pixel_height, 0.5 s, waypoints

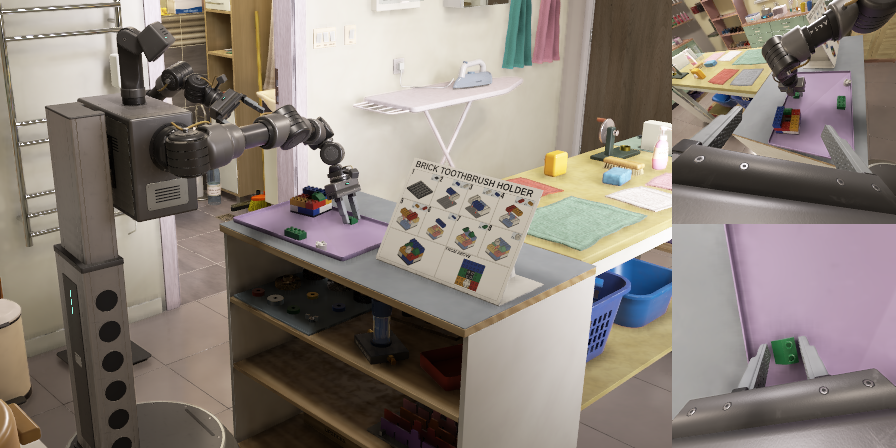R 46 851 2453, 28 93 -25, -66 0 -75, 40. L -273 579 2614, 84 44 -30, -49 42 -76, 110. Base. Camera 870, 0 33 94, 100 0 0

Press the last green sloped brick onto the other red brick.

R350217020501501500460 L249120291 B500500500
